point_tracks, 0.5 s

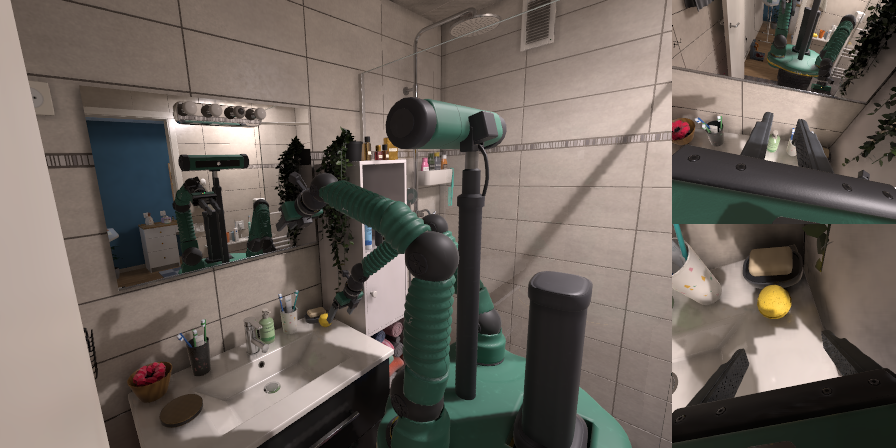R 16 382 1267, -29 77 57, 78 -15 60, 98. L -157 5 941, -50 36 79, 80 -15 58, 31. Base. Camera 694, -5 -98 -18
0: (347.7, 295.9, 1.199)
1: (327.7, 319.0, 1.231)
2: (349.5, 309.5, 1.302)
10: (300.3, 209.5, 0.846)
11: (291.6, 223.3, 0.956)
12: (277.1, 225.8, 0.926)
base: (0.000, 0.000, 0.000)

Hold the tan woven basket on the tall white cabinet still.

0: (337.5, 301.0, 1.251)
1: (317.1, 320.0, 1.292)
2: (337.8, 311.1, 1.361)
10: (300.0, 209.6, 0.847)
11: (291.4, 223.4, 0.956)
12: (276.9, 225.9, 0.927)
